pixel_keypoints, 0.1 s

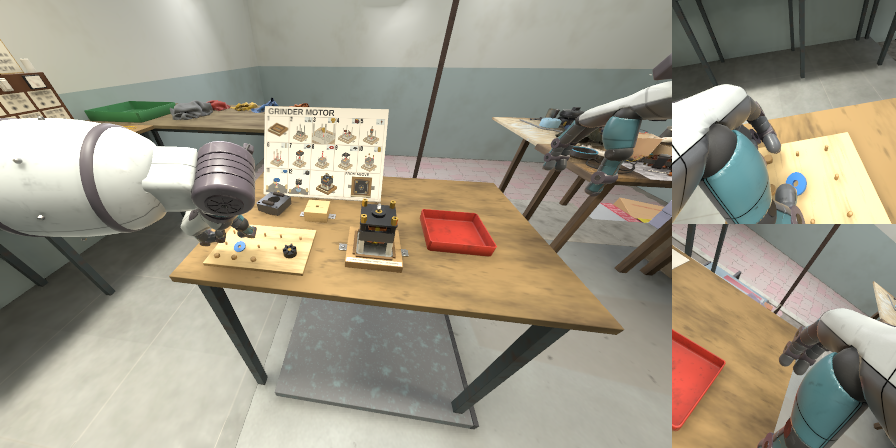R 489 -105 459, 0 79 61, 13 -60 79, 90, tips 22 3 153, 34 113 155, 9 113 154. L -252 33 540, 11 47 87, 99 -9 -8, 25, tips 24 -27 133, 25 -90 135, 9 -55 93. Base. Head 4 38. Camera 419, 0 -79 -61

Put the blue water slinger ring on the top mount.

R780326499757442493717406504t500500500i500500500m500500500 L365487513403523512389525510t500500500m500500500 B500500500
